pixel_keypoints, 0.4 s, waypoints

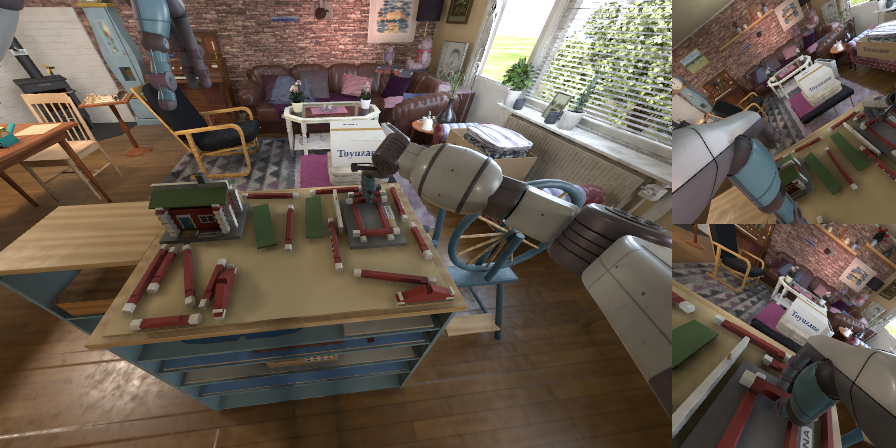R 117 -99 849, -1 74 67, -6 -67 74, 15, tips 21 41 153, 30 75 155, 6 76 154. L -248 -227 379, 0 74 67, 11 67 -74, 119, tips 22 14 152, 30 -130 154, 6 -130 154. Base. Head -6 42. Camera 1415, 0 -74 -67

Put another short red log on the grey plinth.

R534418509530464515530459502t504519494i499487496m500494498 L309140499331309500363281500 B500500500
